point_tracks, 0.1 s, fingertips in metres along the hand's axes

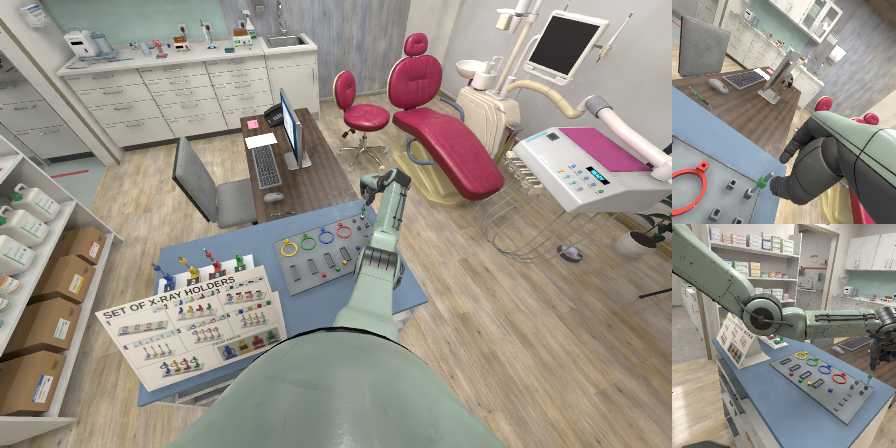R 129 -111 1034, -6 53 84, -33 -81 49, 13, tips 19 34 149, 20 78 150, 8 52 89, -14 48 80. Base. Camera 871, 0 -64 -77
0: (369.8, 178.2, 0.933)
1: (366.2, 200.3, 1.026)
2: (363.3, 194.6, 1.042)
3 thumb: (0.019, 0.034, 0.149)
4 index: (0.020, 0.078, 0.150)
5 middle: (0.008, 0.052, 0.089)
6 ring: (-0.014, 0.048, 0.080)
base: (0.000, 0.000, 0.000)

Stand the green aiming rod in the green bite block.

0: (369.5, 178.6, 0.934)
1: (366.2, 200.5, 1.028)
2: (363.2, 194.7, 1.044)
4 index: (0.020, 0.079, 0.150)
base: (0.000, 0.000, -0.001)
